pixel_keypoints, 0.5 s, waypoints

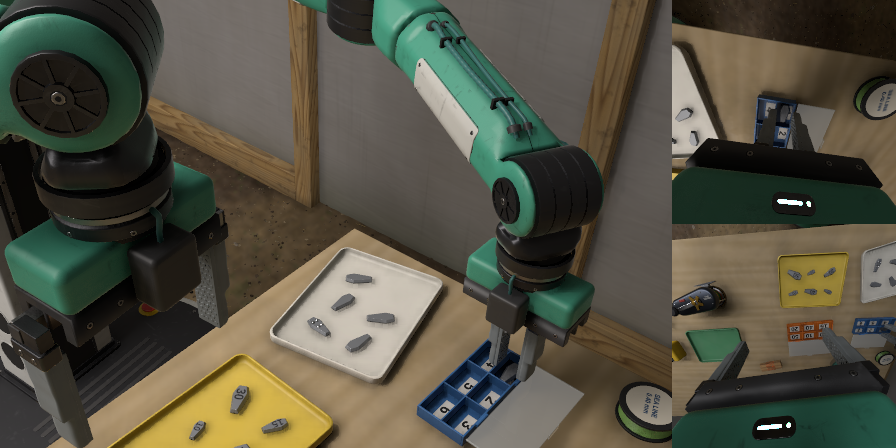R -120 88 466, 0 80 60, 57 -49 66, 110. L 182 139 748, 0 80 60, 73 40 -55, 22. Camera 588, 0 -80 -60

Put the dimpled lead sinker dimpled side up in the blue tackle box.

R280474501232803501382615501 L688545488692698487649665491
